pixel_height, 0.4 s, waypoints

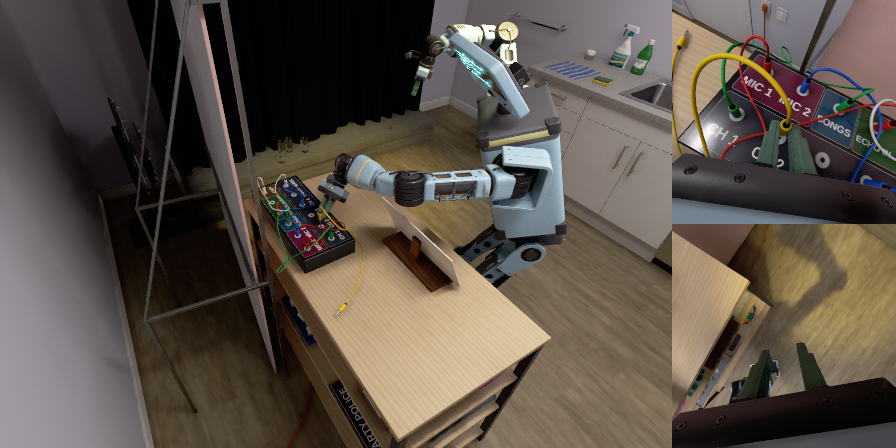R 357 727 1739, -24 97 7, 26 -1 97, 33. L -54 957 1142, -45 73 -51, -74 1 67, 13. Base. Camera 1086, 0 66 75, 100 0 0

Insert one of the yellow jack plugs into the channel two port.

R413090360500501500500 L322215116500500500487 B500500500
